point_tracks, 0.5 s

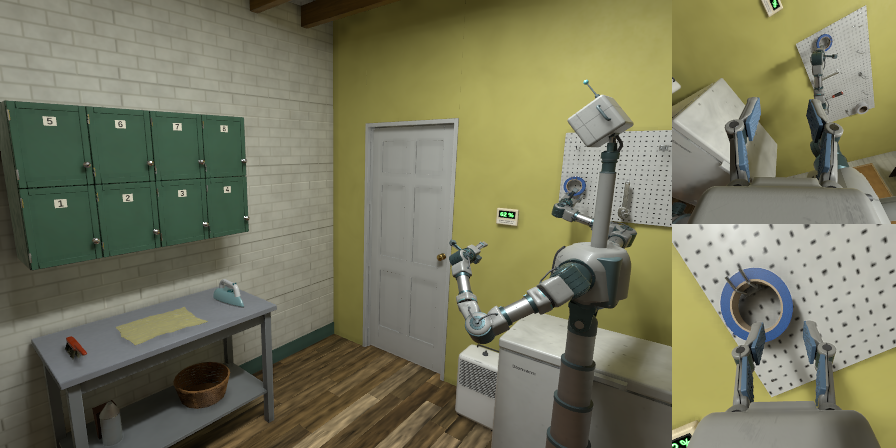R 1384 -167 2243, 74 -43 52, 67 53 -52, 46. L 669 120 1802, 68 -14 72, 36 -80 -49, 56. Base. Camera 1000, 0 -98 -19
0: (566.1, 202.3, 2.181)
1: (569.4, 191.2, 2.260)
2: (580.7, 196.8, 2.226)
10: (468.3, 254.0, 1.715)
11: (483.9, 242.6, 1.784)
12: (475.0, 255.1, 1.820)
base: (0.000, 0.000, 0.000)

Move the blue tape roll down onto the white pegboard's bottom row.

0: (561.6, 206.1, 2.152)
1: (565.2, 194.8, 2.232)
2: (576.6, 200.5, 2.197)
10: (468.3, 254.1, 1.715)
11: (483.8, 242.7, 1.784)
12: (475.0, 255.2, 1.820)
